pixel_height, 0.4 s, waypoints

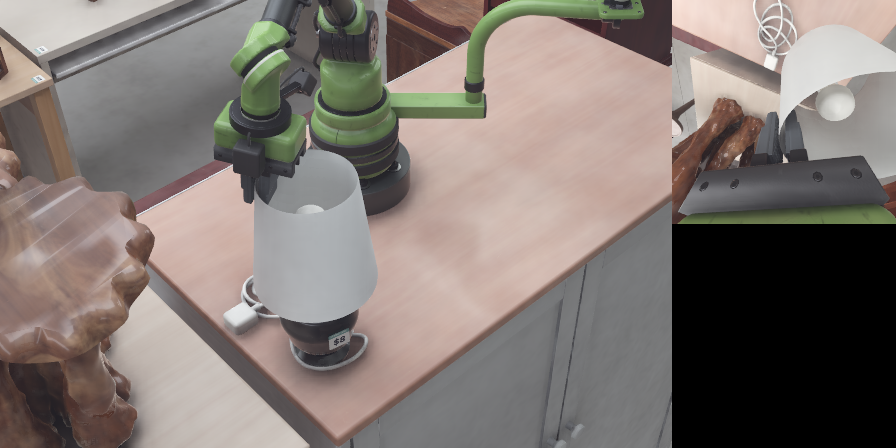R -129 704 875, -11 99 5, 95 12 -29, 8. Camera 978, -4 66 75, 100 5 0

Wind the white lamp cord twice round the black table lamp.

R264216274499394500497
